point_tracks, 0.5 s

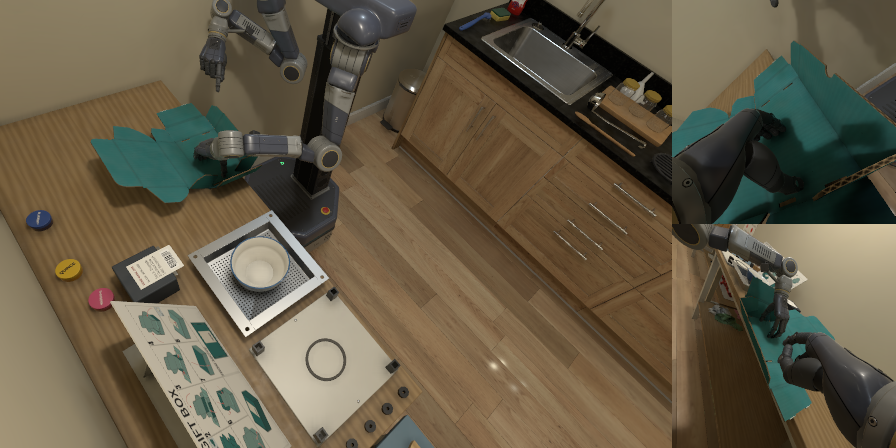R -413 -491 1342, -21 79 58, 5 60 -80, 0, tips 32 79 94, 29 110 121, 5 40 64, -10 38 59, -22 38 54. L -397 -196 1271, -22 53 82, 65 71 -29, 79, tips 14 0 124, 21 -93 126, 4 -94 125, -13 -95 122, -28 -96 107. Base. Camera 1814, 21 -54 -82
0: (217.3, 45.5, 1.272)
1: (216.8, 81.0, 1.350)
2: (215.7, 82.8, 1.334)
3: (0.032, 0.079, 0.094)
4: (0.029, 0.110, 0.121)
5: (0.005, 0.040, 0.064)
6: (-0.010, 0.038, 0.059)
7: (-0.022, 0.038, 0.054)
10: (213.2, 137.6, 1.173)
11: (223.1, 173.6, 1.257)
12: (206.5, 153.8, 1.286)
13: (0.014, 0.000, 0.124)
14: (0.021, -0.093, 0.126)
15: (0.004, -0.094, 0.125)
16: (-0.013, -0.095, 0.122)
17: (-0.028, -0.096, 0.107)
base: (0.000, 0.000, 0.000)

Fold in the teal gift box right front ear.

0: (224.4, 58.5, 1.333)
1: (222.2, 92.3, 1.405)
2: (220.8, 93.7, 1.388)
3: (0.032, 0.078, 0.094)
7: (-0.022, 0.038, 0.055)
10: (213.5, 139.5, 1.179)
11: (222.2, 173.6, 1.265)
12: (208.2, 156.9, 1.289)
13: (0.015, -0.007, 0.125)
14: (0.021, -0.090, 0.126)
15: (0.004, -0.092, 0.125)
17: (-0.028, -0.095, 0.107)
